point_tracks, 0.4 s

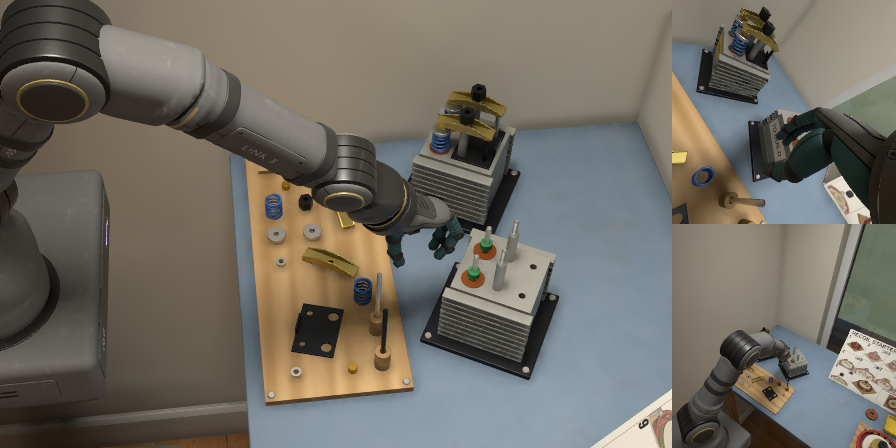R 96 34 1217, -3 65 76, 93 -27 26, 35, tips 13 16 104, 20 63 105, 6 63 106. Base. Camera 1071, 0 -64 -77
0: (427.2, 181.8, 1.126)
1: (395.9, 258.5, 1.210)
2: (438.6, 245.5, 1.225)
3: (0.013, 0.016, 0.104)
4: (0.020, 0.063, 0.105)
5: (0.006, 0.063, 0.106)
base: (0.000, 0.000, 0.000)

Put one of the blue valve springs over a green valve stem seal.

0: (378.0, 202.1, 1.172)
1: (352.6, 273.3, 1.258)
2: (395.6, 262.3, 1.269)
3: (0.013, 0.015, 0.104)
